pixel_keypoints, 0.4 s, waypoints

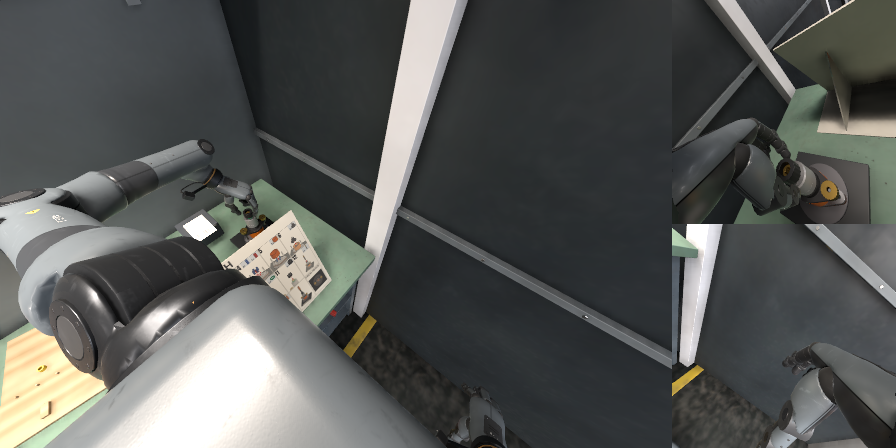R 305 461 545, -1 62 79, 64 -60 47, 96, tips 17 -13 122, 29 106 123, 6 107 125, -18 107 121. L -311 -44 779, -1 63 78, -99 9 -8, 22, tips 17 -20 123, 26 -73 125, 6 -44 75, -13 -40 67. Base. Head 40 52. Camera 1546, 0 -62 -78

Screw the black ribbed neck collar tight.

R650784501614817501632747501t500500500i500500500m500500500r500500500 L398440501403480499418478504t500500500i500500500m500500499r500500500 B500500500
